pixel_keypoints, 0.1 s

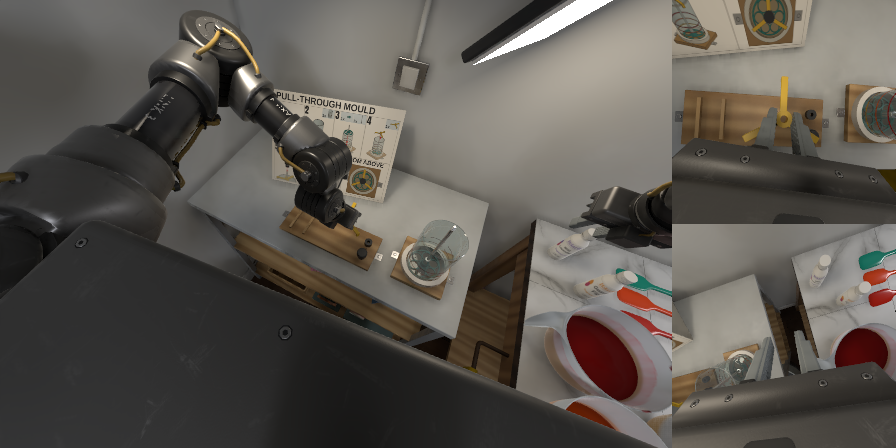R 483 6 464, 22 17 96, 85 45 -27, 30. L 27 -23 675, 29 12 95, 81 50 -31, 20. Base. Head 21 59. Camera 705, 0 -51 -86

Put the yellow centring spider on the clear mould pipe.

R814484502736494502766511501 L517458455530476468523471458 B500500500 E500499
